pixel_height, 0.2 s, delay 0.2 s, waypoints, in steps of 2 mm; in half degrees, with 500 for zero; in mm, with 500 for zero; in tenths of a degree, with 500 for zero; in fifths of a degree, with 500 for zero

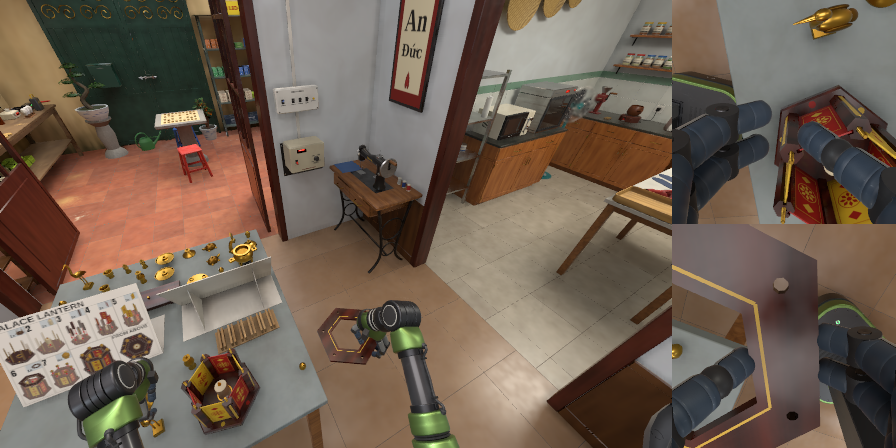R 102 799 410, 0 100 0, 83 0 -57, 34, tips 0 -25 145, 12 26 146, -12 25 146. L -474 768 242, -11 99 -10, -25 7 97, 16, tips 0 17 145, 12 -16 147, -12 -16 147. Base. Head -6 38. Camera 1841, 0 61 79, 100 0 0

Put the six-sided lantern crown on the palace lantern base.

R368344521500501500485t500522492i500480494m500480493 L149403537500502500500t500499500i500500500m500500500 B475608501
